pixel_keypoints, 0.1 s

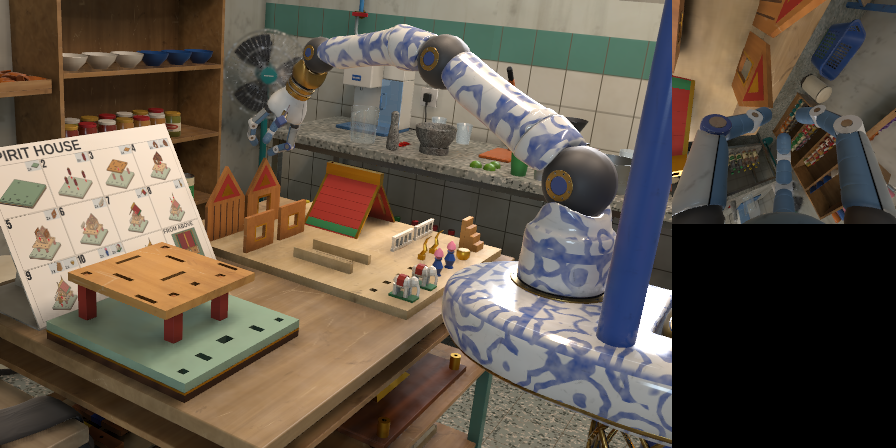R -161 -183 1667, -52 68 53, -66 -71 26, 32, tips 0 -24 145, 20 12 145, -20 11 145. Base. Camera 555, 8 -95 -30

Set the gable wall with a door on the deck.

R454318500435388501422369499t500505499i494496498m507496498 B500500500
